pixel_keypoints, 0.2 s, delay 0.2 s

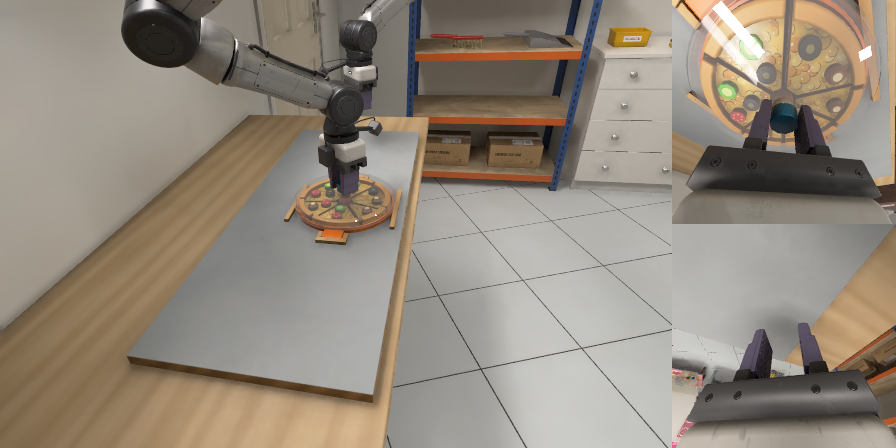R 68 -333 1183, 7 84 54, -41 -47 78, 35. L 17 -84 904, 6 84 54, 56 42 -72, 31. Base. Camera 495, -6 -84 -54

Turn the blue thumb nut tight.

R522251500 L504358501516448496499431506 B500500500
